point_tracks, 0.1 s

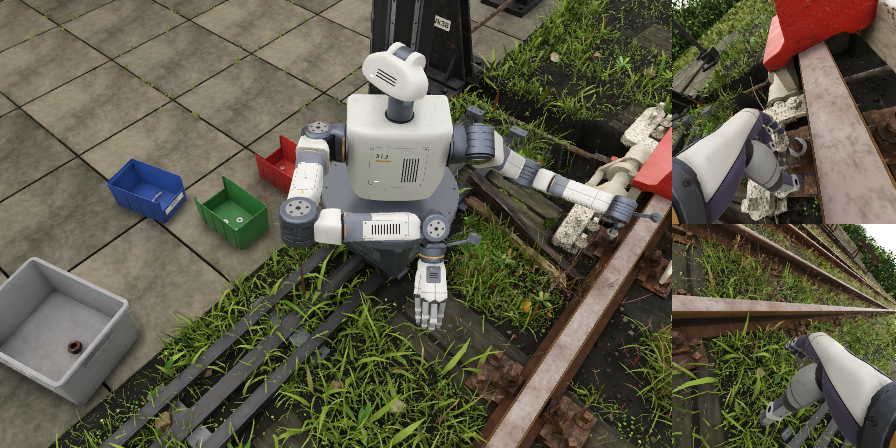R 246 207 1362, 1 63 77, -2 77 -63, 96, tips 15 -12 123, 21 106 124, 4 106 125, -13 107 122, -28 104 102. L 947 11 1830, 13 65 75, -38 73 -57, 49, tips 15 -3 124, 15 -90 126, 6 -43 74, -10 -41 66, -22 -39 59. Base. Camera 1560, -1 -63 -77
0: (438.6, 278.4, 1.269)
1: (429.9, 285.3, 1.398)
2: (434.2, 325.0, 1.325)
3: (0.015, -0.012, 0.123)
4: (0.021, 0.106, 0.124)
5: (0.004, 0.106, 0.125)
6: (-0.013, 0.107, 0.122)
7: (-0.028, 0.104, 0.102)
10: (621.7, 202.1, 1.741)
11: (611.5, 233.6, 1.811)
12: (613.2, 218.8, 1.850)
13: (0.015, -0.003, 0.124)
14: (0.015, -0.090, 0.126)
15: (0.006, -0.043, 0.074)
16: (-0.010, -0.041, 0.066)
17: (-0.022, -0.039, 0.059)
base: (0.000, 0.000, 0.000)

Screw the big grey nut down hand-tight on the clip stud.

10: (625.3, 202.0, 1.741)
11: (616.4, 232.8, 1.813)
12: (615.2, 217.3, 1.853)
17: (-0.021, -0.039, 0.059)
